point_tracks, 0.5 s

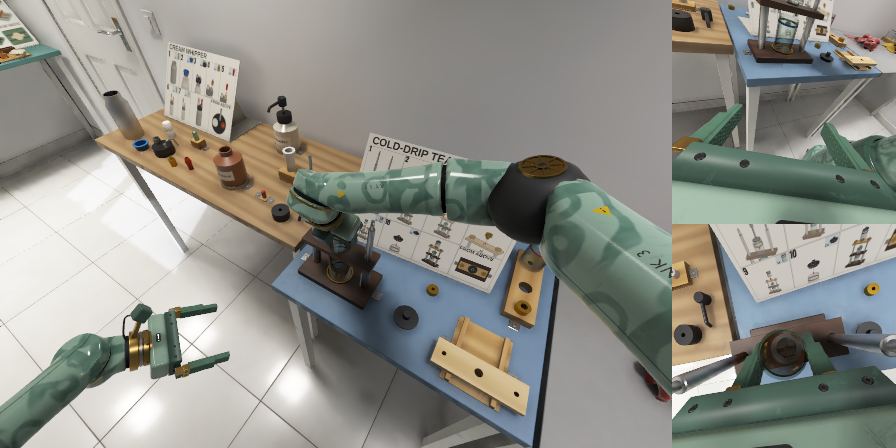R 12 26 642, 22 35 91, 84 40 -36, 51. L -255 229 606, 81 -2 59, 47 62 -63, 110. Base. Head 2 48. Camera 660, 0 -67 -74
0: (327.4, 214.5, 0.532)
1: (327.3, 227.9, 0.654)
2: (354.0, 240.9, 0.629)
10: (148.6, 345.7, 0.536)
11: (222.4, 358.5, 0.566)
12: (209.9, 305.9, 0.647)
base: (0.000, 0.000, 0.000)
head: (0.037, 0.837)

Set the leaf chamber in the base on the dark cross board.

0: (327.3, 216.6, 0.537)
1: (329.0, 230.4, 0.657)
2: (351.8, 241.5, 0.636)
10: (148.6, 345.8, 0.536)
11: (222.5, 358.6, 0.566)
12: (209.9, 305.9, 0.647)
head: (0.035, 0.836)
